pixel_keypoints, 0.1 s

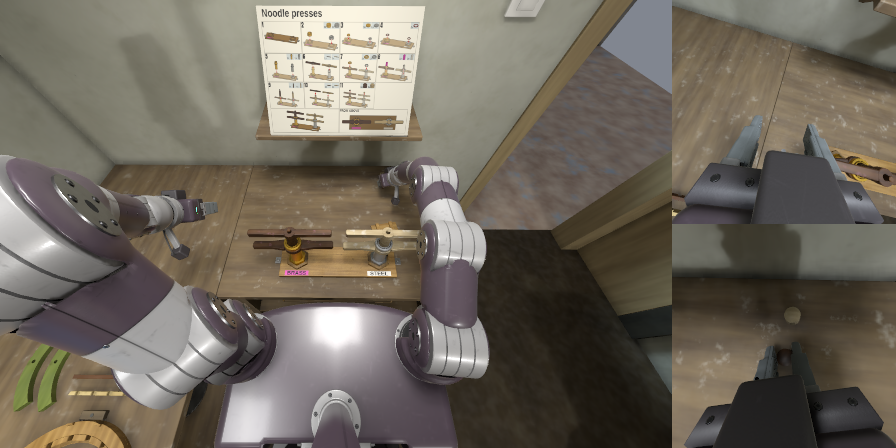R 204 -177 992, -14 -3 99, 97 -20 13, 23. L -357 -41 602, -6 -13 99, 100 -8 5, 60. Base. Head 0 57. Camera 759, 0 -54 -84

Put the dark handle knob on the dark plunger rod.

R557426480542435483549433482 L334481500 B500500500 E499500
